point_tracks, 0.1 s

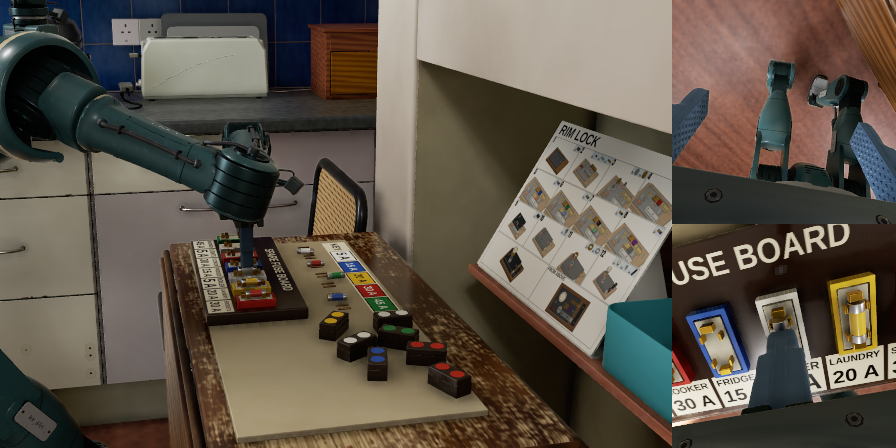R -153 62 1520, 0 96 28, 21 27 -94, 0. L -567 -254 1674, 0 96 27, 80 17 -57, 110. Base. Camera 1294, 1 -96 -27
0: (244.0, 191.0, 1.487)
1: (245.3, 257.0, 1.530)
2: (246.7, 260.6, 1.511)
10: (29.3, 23.8, 1.641)
11: (56.5, 91.5, 1.637)
12: (14.6, 86.1, 1.711)
base: (0.000, 0.000, 0.000)

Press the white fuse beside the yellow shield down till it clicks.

0: (244.7, 199.2, 1.492)
1: (245.4, 265.0, 1.534)
2: (246.8, 268.7, 1.515)
10: (30.8, 23.9, 1.642)
11: (57.8, 91.6, 1.638)
12: (15.9, 86.1, 1.712)
